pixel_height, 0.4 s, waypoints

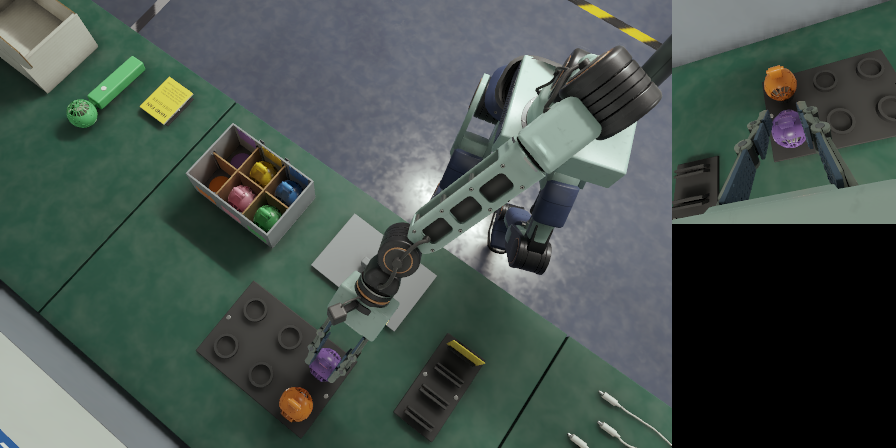R -19 988 64, -42 72 -55, -79 0 61, 39. Base. Camera 1083, 0 95 31, 100 0 0

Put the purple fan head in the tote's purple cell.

R325361096500502500484 B500500500
